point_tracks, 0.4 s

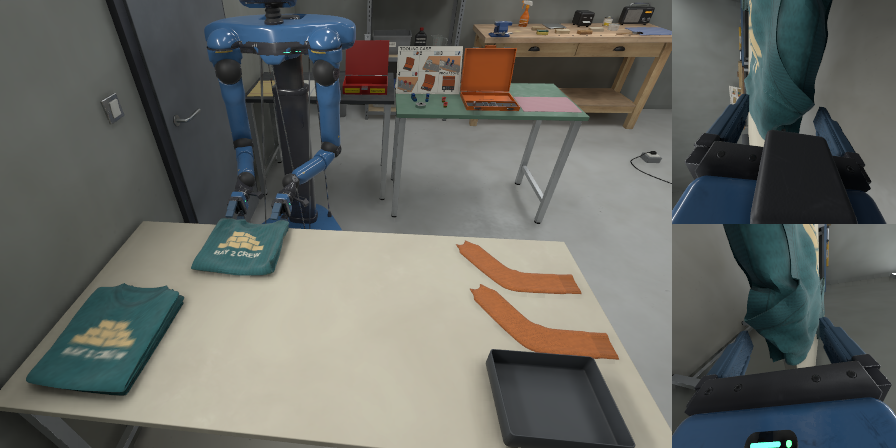R -416 -8 1500, -10 83 -56, -6 -56 -83, 94. L -236 2 1481, -18 82 -54, 8 56 82, 94. Base. Camera 907, -3 -79 -62
0: (239.7, 197.9, 1.567)
1: (236.4, 228.8, 1.547)
2: (228.4, 213.0, 1.453)
10: (283.8, 200.0, 1.546)
11: (279.2, 231.3, 1.528)
12: (273.1, 215.3, 1.434)
base: (0.000, 0.000, 0.000)

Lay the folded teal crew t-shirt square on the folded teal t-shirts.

0: (236.9, 201.9, 1.542)
1: (233.5, 233.1, 1.520)
2: (225.7, 218.1, 1.431)
10: (281.9, 204.1, 1.520)
11: (276.9, 235.5, 1.500)
12: (270.8, 220.6, 1.412)
